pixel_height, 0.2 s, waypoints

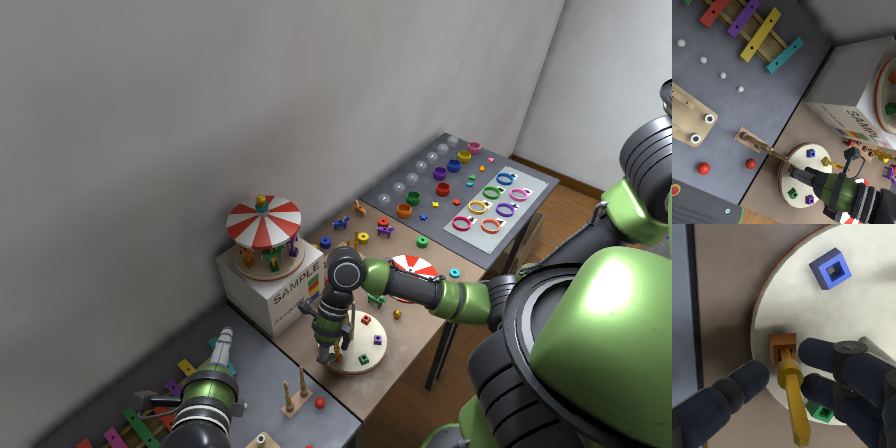R 0 869 489, 8 99 7, 52 -10 85, 17, tips 0 -17 145, 12 17 146, -12 17 146. L -175 597 276, -20 81 55, 16 -52 84, 126, tips 0 75 145, 12 -74 147, -12 -74 147. Base. Camera 934, 0 70 72, 100 0 0

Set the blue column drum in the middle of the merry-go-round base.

R335344085500500501503t500498500i500501500m500501500 L214386338500500500500 B500500500
